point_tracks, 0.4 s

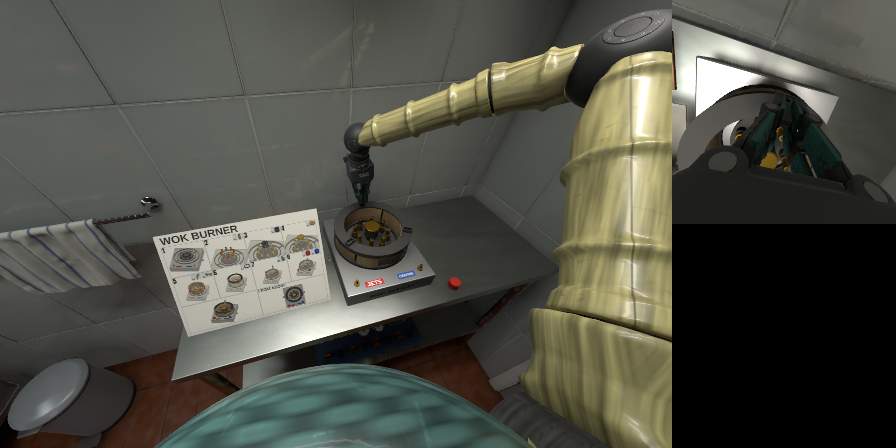R 94 -105 834, 12 63 77, 96 -28 8, 9. Base. Camera 679, 0 -72 -69
0: (359.0, 168.4, 0.742)
1: (356.6, 195.9, 0.833)
2: (364.0, 193.7, 0.835)
base: (0.000, 0.000, 0.000)

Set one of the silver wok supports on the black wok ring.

0: (360.4, 168.4, 0.745)
1: (357.5, 196.3, 0.833)
2: (362.7, 195.1, 0.836)
